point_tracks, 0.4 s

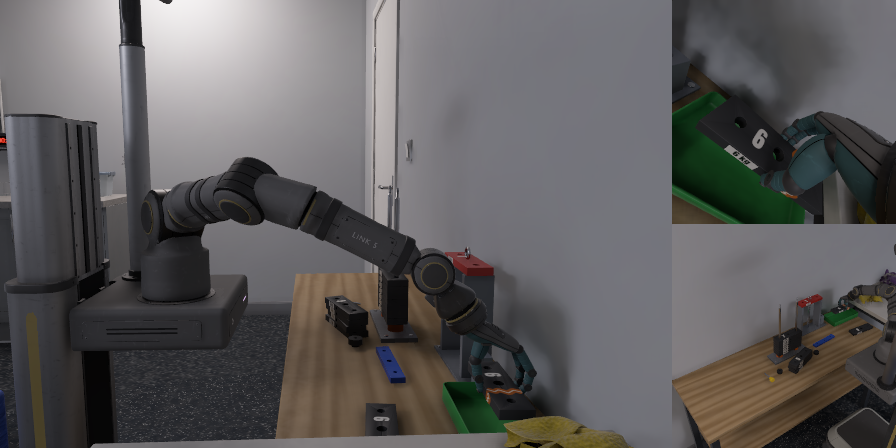R 256 256 807, 2 99 13, 100 -1 -9, 43, tips 13 13 104, 20 67 105, 5 70 105. Base. Camera 438, 0 -99 -13
0: (499.2, 311.4, 0.792)
1: (477.1, 384.7, 0.810)
2: (518.2, 385.6, 0.804)
3: (0.013, 0.013, 0.104)
4: (0.020, 0.067, 0.105)
5: (0.005, 0.070, 0.105)
base: (0.000, 0.000, 0.000)

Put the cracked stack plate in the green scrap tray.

0: (497.7, 331.5, 0.801)
1: (479.8, 403.8, 0.818)
2: (510.8, 404.6, 0.814)
3: (0.018, 0.056, 0.086)
4: (0.018, 0.045, 0.100)
5: (0.004, 0.044, 0.097)
